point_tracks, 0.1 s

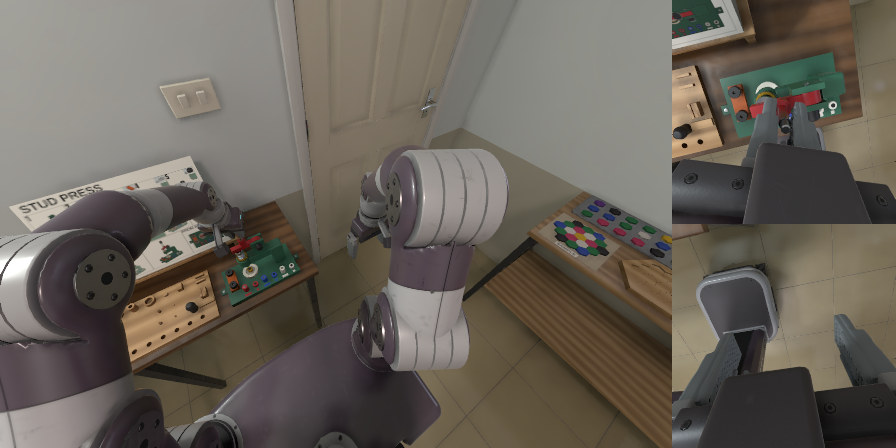R 91 63 656, 0 64 77, 86 -40 33, 94. L -289 25 653, -5 34 94, 99 -11 9, 16. Base. Camera 742, 0 -64 -77
0: (371.2, 217.6, 0.564)
1: (349.9, 253.0, 0.637)
2: (381.4, 236.3, 0.675)
10: (217.2, 216.7, 0.540)
11: (241.9, 231.0, 0.654)
12: (229.4, 232.4, 0.651)
base: (0.000, 0.000, 0.000)

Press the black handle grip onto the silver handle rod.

0: (371.2, 217.6, 0.564)
1: (349.8, 253.0, 0.638)
2: (381.4, 236.3, 0.675)
10: (213.2, 209.9, 0.522)
11: (239.3, 225.8, 0.636)
12: (226.4, 227.2, 0.633)
